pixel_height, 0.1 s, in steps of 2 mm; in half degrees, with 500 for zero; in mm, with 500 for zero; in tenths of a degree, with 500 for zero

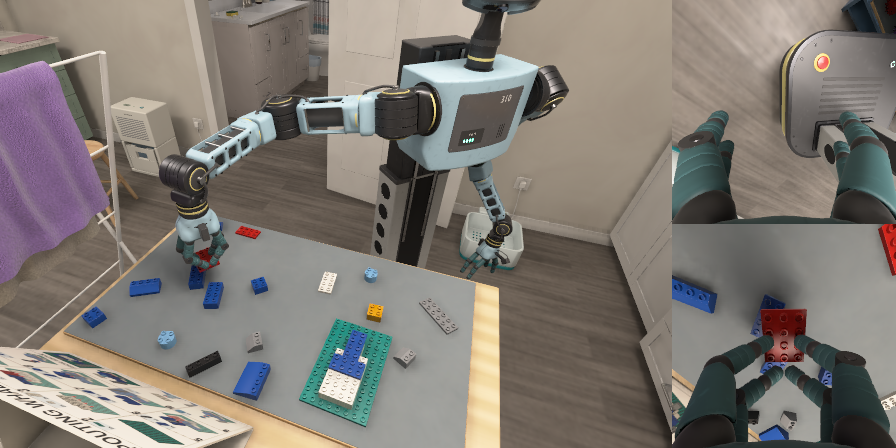R -281 586 600, -1 100 0, 81 1 58, 20, tips 18 -18 131, 19 18 131, -19 9 128, -19 -9 128. L 593 1030 1016, -16 98 -7, -89 -17 -42, 112, tips 19 66 131, 19 -66 131, -19 -66 131, -19 66 131. Base. Camera 1499, 2 62 78, 100 -3 0

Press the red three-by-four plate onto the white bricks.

R224272458500489499485t500507497i500491497m500500500r500500500 L477269234i500500500m500500500r500500500 B500500500
